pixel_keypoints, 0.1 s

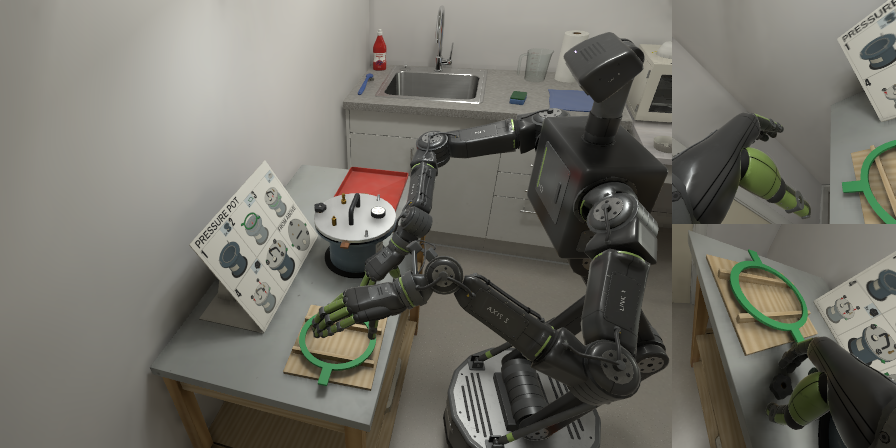R 125 189 1237, 6 81 58, -92 27 -28, 51, tips 15 14 124, 23 80 125, 6 80 125, -10 41 65, -22 39 59. L 18 203 890, -39 77 50, 91 27 31, 96, tips 15 12 123, 21 -106 124, 4 -106 125, -13 -107 122, -28 -104 102. Base. Camera 910, -5 -81 -59

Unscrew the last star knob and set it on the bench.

R545534480558581481531593482t500497500i500503500m500503500r500499501l500500499 L535590500535663500481645500m500500500 B500500500
